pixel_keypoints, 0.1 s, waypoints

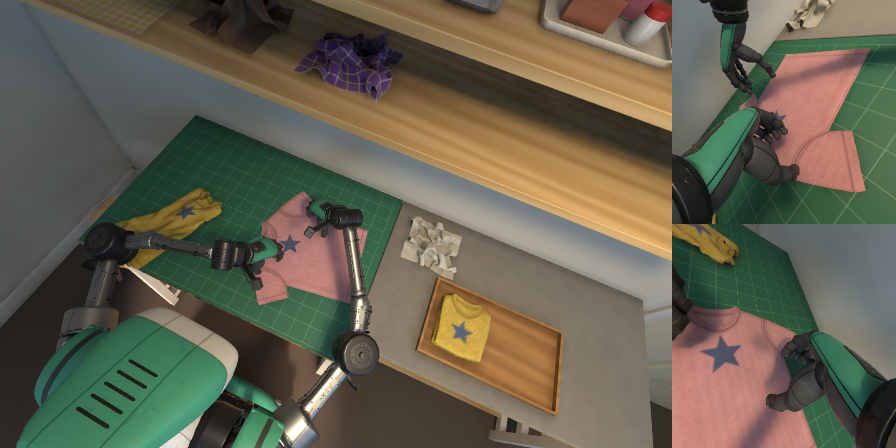R -60 0 1061, -13 47 87, -50 -79 36, 68, tips 15 5 125, 21 89 126, 4 88 125, -13 89 122, -28 91 109. L -203 121 989, -12 49 86, -72 55 -41, 51, tips 15 -14 124, 21 -80 125, 4 -80 125, -13 -80 122, -28 -83 109. Base. Camera 1007, 12 -48 -87

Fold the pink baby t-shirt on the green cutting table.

R483470499486513501474485497t500500500i500500501m500500500r500500500l500500500 L428534500420572498442547502t500501500i500500500m500500500r500500500l500500500 B506475500
